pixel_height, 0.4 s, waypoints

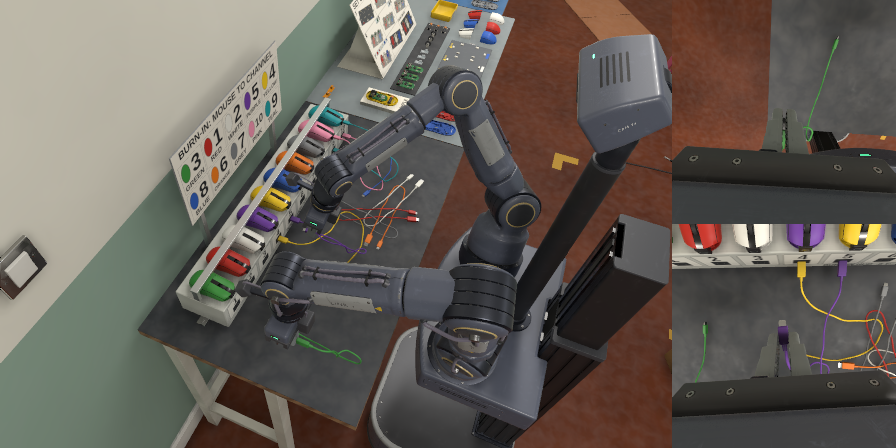R -37 1007 761, -23 97 8, 33 0 95, 11. L -69 940 440, -1 100 0, 40 0 92, 3. Base. Camera 1187, 2 79 61, 100 -2 0

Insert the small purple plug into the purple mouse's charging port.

R296227116500508500489 L291336247500500500497 B500500500
